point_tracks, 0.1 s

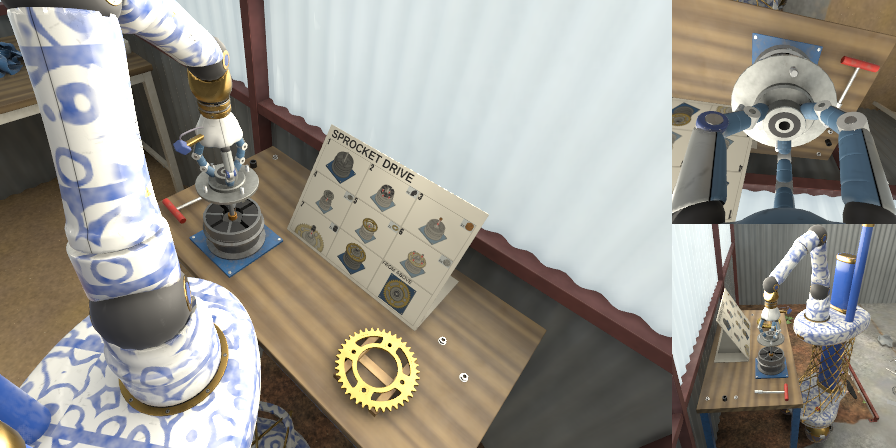R -240 -112 830, -8 69 72, -44 -67 59, 40, tips 0 -28 146, 25 15 146, -24 15 146. Base. Camera 756, 7 -69 -72
0: (216.9, 123.7, 0.743)
1: (228.9, 180.1, 0.812)
2: (221.5, 163.7, 0.848)
3: (0.000, -0.028, 0.146)
4: (0.025, 0.015, 0.146)
5: (-0.024, 0.015, 0.146)
base: (0.000, 0.000, 0.000)

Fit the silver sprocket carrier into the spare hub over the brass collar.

0: (217.1, 126.1, 0.745)
1: (228.1, 180.1, 0.818)
2: (222.6, 167.7, 0.845)
3: (0.000, 0.004, 0.127)
4: (-0.014, -0.010, 0.116)
5: (0.014, -0.008, 0.116)
